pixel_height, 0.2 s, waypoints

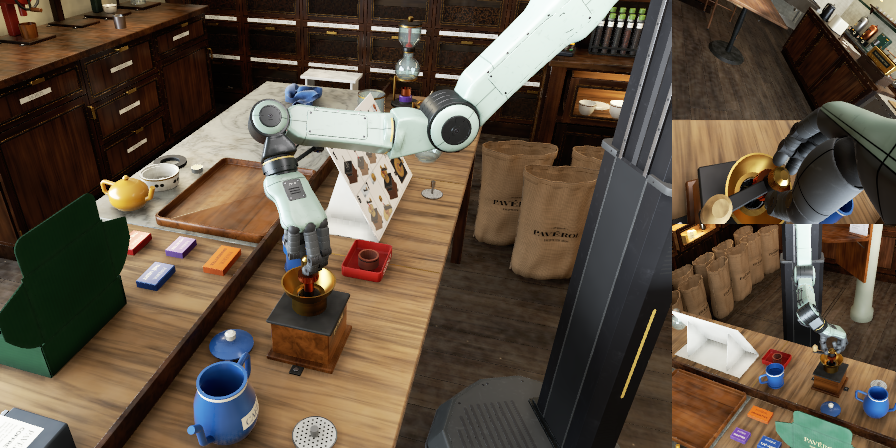R -55 601 873, -2 100 -1, 45 0 -89, 31, tips 19 30 149, 31 80 149, 8 81 150, -13 49 79. Base. Camera 817, 0 52 86, 100 0 0

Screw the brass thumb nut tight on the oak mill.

R306256217501473499500t500500500i500499500m500499500r500500500 B500500500
